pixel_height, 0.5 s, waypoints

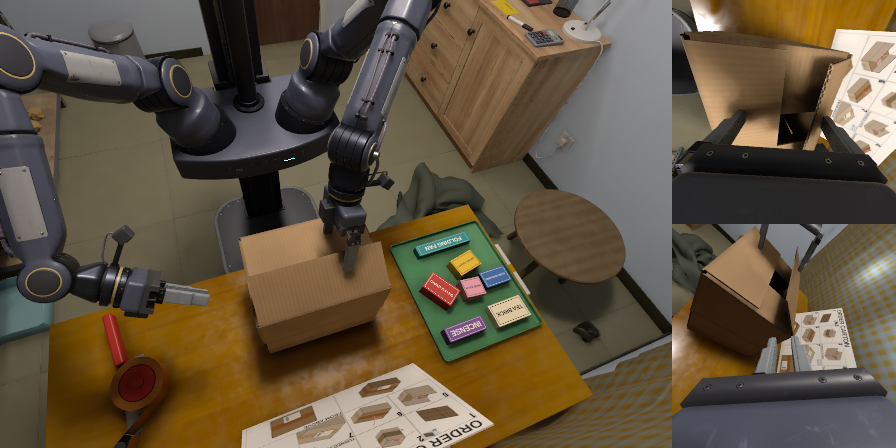R -202 639 228, 90 44 4, 38 -73 -56, 20. L 49 661 354, -5 93 -36, 33 -32 -89, 110. Base. Camera 918, 6 85 52, 100 -7 0

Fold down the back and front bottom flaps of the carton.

R162310260482471529500 L337253230537498504501 B500500500
